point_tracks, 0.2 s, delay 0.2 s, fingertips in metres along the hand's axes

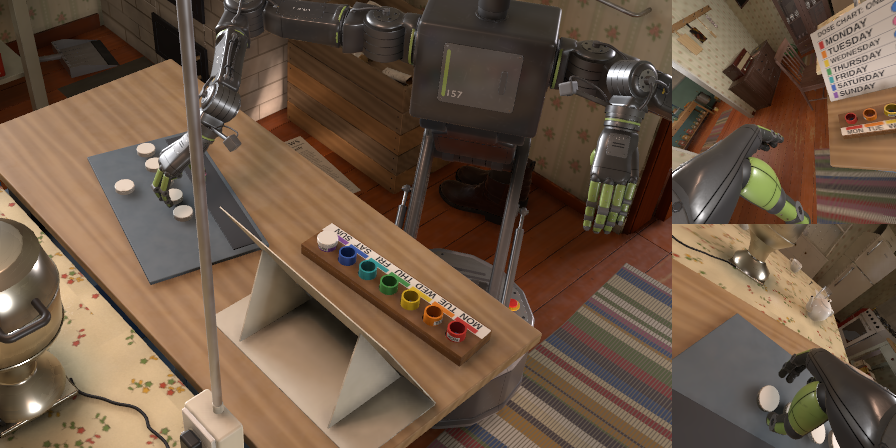R -323 -62 1838, -3 73 68, -88 30 -36, 51, tips 15 14 125, 23 80 126, 6 80 125, -10 40 66, -21 39 60. L 454 -36 1531, -4 74 67, 26 -64 72, 96, tips 15 12 123, 21 -106 124, 4 -106 125, -13 -107 122, -28 -104 102. Base. Camera 1262, 4 -74 -67
0: (177.1, 149.0, 1.756)
1: (198.3, 188.9, 1.851)
2: (166.4, 198.6, 1.825)
3 thumb: (0.015, 0.014, 0.125)
4 index: (0.023, 0.080, 0.126)
5 middle: (0.006, 0.080, 0.125)
6 ring: (-0.010, 0.040, 0.066)
7 little: (-0.021, 0.039, 0.060)
10: (609.0, 147.8, 1.451)
11: (593.6, 182.5, 1.573)
12: (590.4, 223.3, 1.489)
13 thumb: (0.015, 0.012, 0.123)
14 index: (0.021, -0.106, 0.124)
15 middle: (0.004, -0.106, 0.125)
16 ring: (-0.013, -0.107, 0.122)
17 little: (-0.028, -0.104, 0.102)
base: (0.000, 0.000, 0.000)

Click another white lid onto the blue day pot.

0: (176.3, 152.8, 1.765)
1: (197.1, 192.7, 1.859)
2: (165.3, 202.0, 1.833)
3 thumb: (0.015, 0.013, 0.125)
5 middle: (0.006, 0.080, 0.126)
6 ring: (-0.010, 0.041, 0.066)
10: (609.1, 147.9, 1.451)
11: (593.6, 182.5, 1.573)
12: (590.4, 223.3, 1.489)
